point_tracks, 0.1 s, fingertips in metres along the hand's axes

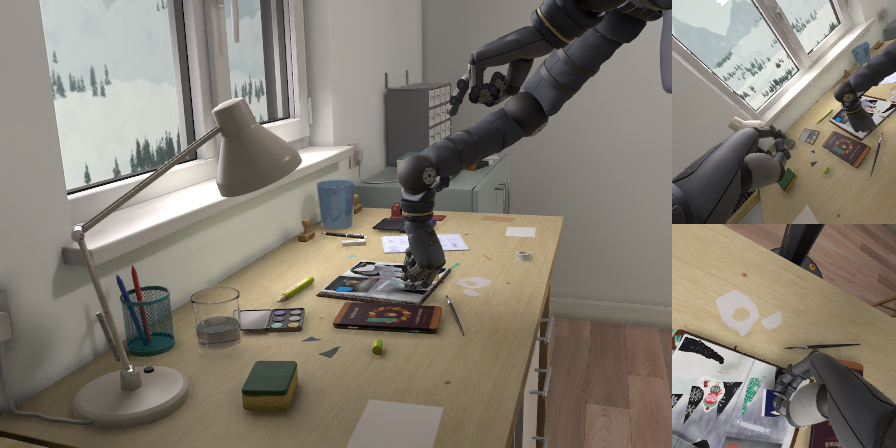R 148 110 1334, -42 71 56, 65 67 -36, 0, tips 15 39 124, 24 55 125, 6 54 125, -10 42 56, -22 42 51. L 212 -142 912, -13 93 35, 82 30 -49, 0, tips 32 -78 95, 29 -110 121, 5 -40 64, -10 -38 59, -22 -37 55. Camera 474, -4 -97 -24
0: (438.8, 236.2, 1.266)
1: (404.8, 274.4, 1.338)
2: (411.8, 281.4, 1.330)
3 thumb: (0.015, 0.039, 0.124)
4 index: (0.024, 0.055, 0.125)
5 middle: (0.006, 0.054, 0.125)
6 ring: (-0.010, 0.042, 0.056)
7 little: (-0.022, 0.042, 0.051)
10: (508.5, 29.8, 0.870)
11: (495.7, 121.3, 0.907)
12: (482.2, 118.0, 0.917)
13 thumb: (0.032, -0.078, 0.095)
14 index: (0.029, -0.110, 0.121)
15 middle: (0.005, -0.040, 0.064)
16 ring: (-0.010, -0.038, 0.059)
17 little: (-0.022, -0.037, 0.055)

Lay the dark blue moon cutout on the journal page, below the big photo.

0: (431.2, 232.8, 1.277)
1: (401.6, 275.3, 1.344)
2: (413.1, 284.5, 1.331)
3 thumb: (0.015, 0.033, 0.124)
4 index: (0.024, 0.061, 0.125)
5 middle: (0.006, 0.060, 0.125)
6 ring: (-0.010, 0.041, 0.058)
7 little: (-0.021, 0.040, 0.053)
10: (508.7, 29.8, 0.870)
11: (495.9, 121.3, 0.907)
12: (482.3, 118.0, 0.917)
15 middle: (0.005, -0.040, 0.065)
16 ring: (-0.010, -0.038, 0.058)
